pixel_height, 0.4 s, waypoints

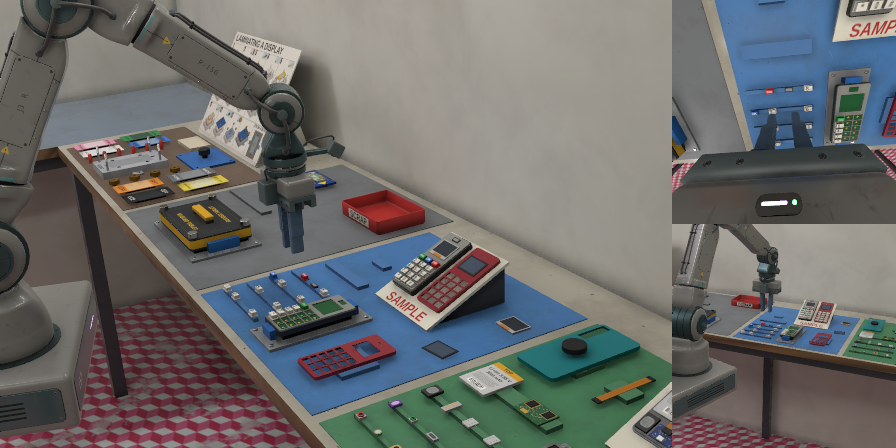R -109 541 1324, 0 100 -1, 46 -1 -89, 21. Base. Camera 631, -3 36 93, 100 7 0

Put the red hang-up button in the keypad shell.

R299259044500501500500 B500500500
